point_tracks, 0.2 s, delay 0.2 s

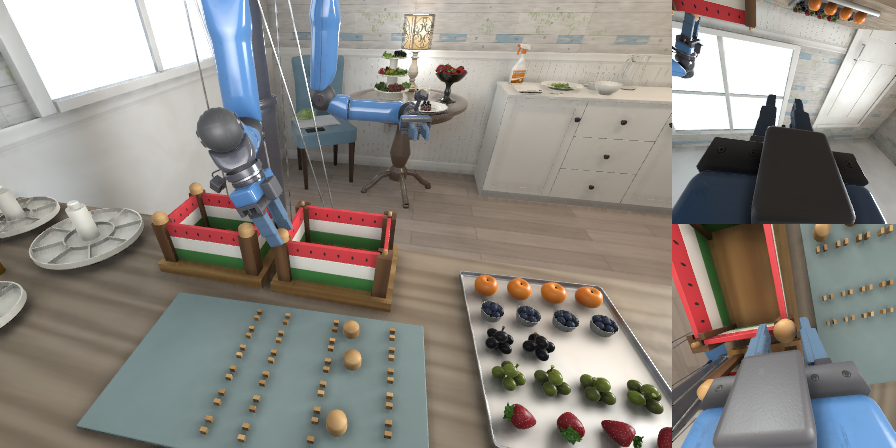R -115 17 659, 38 81 45, -23 55 -80, 44. L 257 -270 975, -2 57 -82, 100 0 -2, 24. Base. Camera 539, -1 -82 -57
0: (249.3, 180.6, 0.605)
1: (284.3, 222.8, 0.684)
2: (272.8, 240.8, 0.633)
10: (412.8, 121.4, 1.073)
11: (427.2, 133.8, 0.974)
12: (412.6, 133.9, 0.975)
base: (0.000, 0.000, 0.000)

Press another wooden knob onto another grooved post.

0: (247.6, 170.8, 0.590)
1: (283.5, 215.1, 0.670)
2: (271.5, 232.9, 0.619)
10: (412.8, 121.5, 1.073)
11: (427.2, 133.9, 0.974)
12: (412.6, 133.9, 0.975)
